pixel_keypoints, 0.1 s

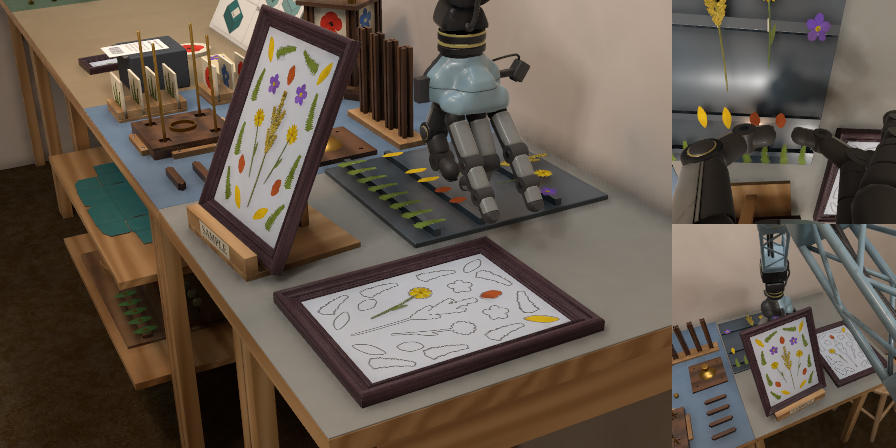R 163 -55 1273, 4 91 42, 42 37 -83, 18, tips 0 -22 158, 30 124 157, 0 19 160, -30 121 160. Camera 560, -4 -90 -44

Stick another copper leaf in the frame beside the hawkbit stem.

R622314506613435506628450506t500500500i500500500m500500500r500504496
